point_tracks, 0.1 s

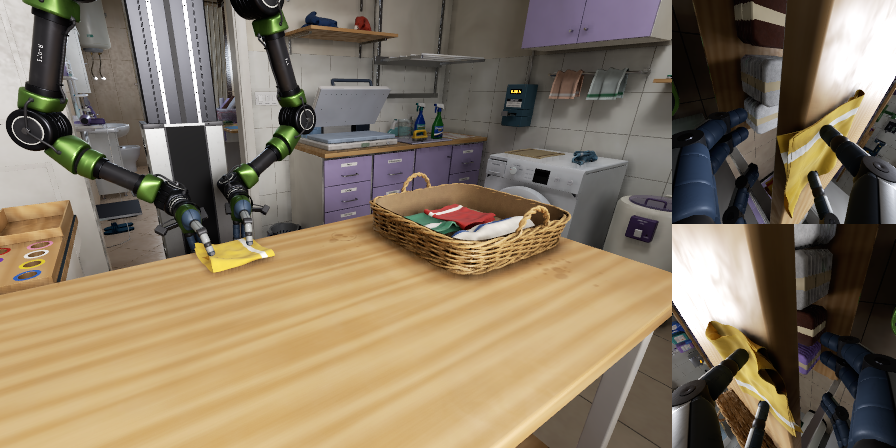R -326 84 888, 51 84 -17, -38 40 83, 79, tips 0 -48 145, 12 48 147, -12 48 147. L -245 62 947, 22 91 -35, 39 -41 -83, 79, tips 0 49 145, 12 -48 147, -12 -47 147. Base. Camera 1263, 0 -93 -36
0: (187.2, 216.6, 0.909)
1: (209.2, 249.4, 0.847)
2: (206.2, 261.9, 0.929)
3: (0.000, -0.048, 0.145)
4: (0.012, 0.048, 0.147)
5: (-0.012, 0.048, 0.147)
10: (239.5, 206.4, 0.988)
11: (248.3, 239.1, 0.906)
12: (242.1, 251.9, 0.988)
13: (0.000, 0.049, 0.145)
14: (0.012, -0.048, 0.147)
15: (-0.012, -0.047, 0.147)
base: (0.000, 0.000, 0.000)

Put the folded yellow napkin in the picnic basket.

0: (187.1, 219.1, 0.919)
1: (208.6, 250.4, 0.857)
2: (206.5, 263.0, 0.925)
3: (0.000, -0.044, 0.145)
10: (239.2, 208.7, 0.995)
11: (247.6, 240.6, 0.914)
12: (242.7, 252.9, 0.982)
13: (0.000, 0.044, 0.146)
14: (0.012, -0.047, 0.147)
